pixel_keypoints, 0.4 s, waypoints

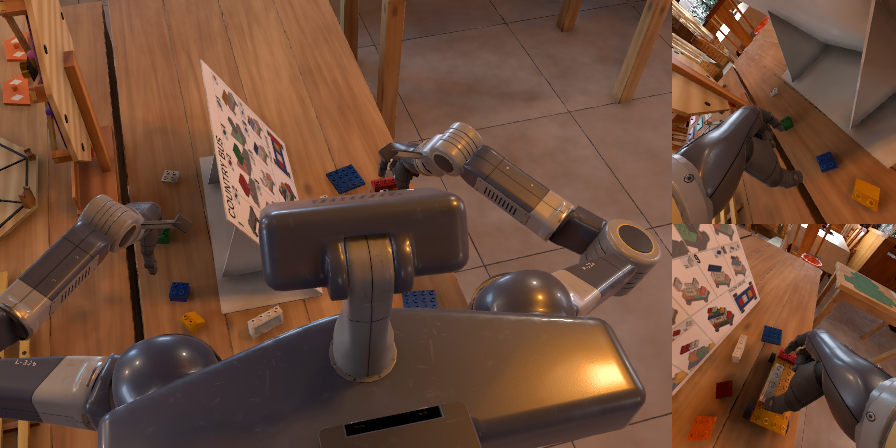R 102 -68 1366, -26 67 70, -23 -75 63, 54, tips 15 -1 124, 15 94 125, 6 44 73, -10 41 64, -22 40 57. L -326 44 1288, 0 64 77, 3 77 -64, 48, tips 15 -3 124, 15 -90 125, 6 -43 74, -10 -40 66, -21 -39 59. Base. Camera 1129, 0 -64 -77

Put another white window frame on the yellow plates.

R568314519558407521549365523i500500500m500500501r500499502l501499502 L306469500318559499322511502t500500500i500500500m500500499r500500500l501500499 B500500500
